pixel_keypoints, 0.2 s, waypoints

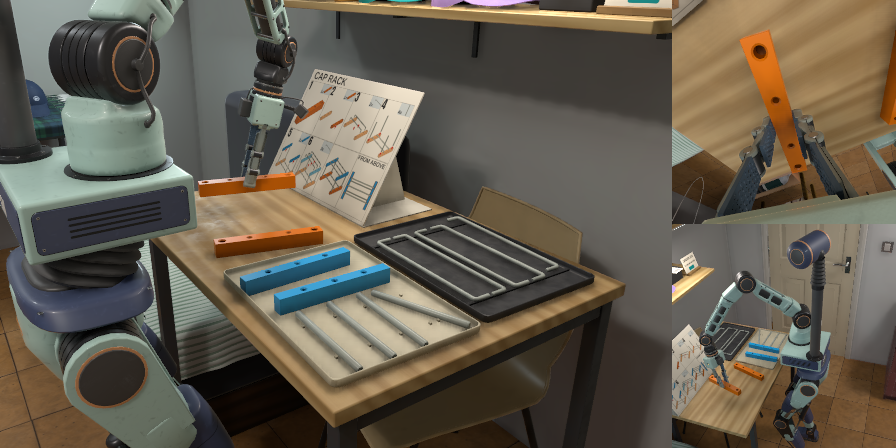R -194 -108 1356, -25 93 28, 32 36 -88, 26. Base. Camera 498, 0 -93 -37

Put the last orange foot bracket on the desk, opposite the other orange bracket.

R423351512411427503413431520 B500500500
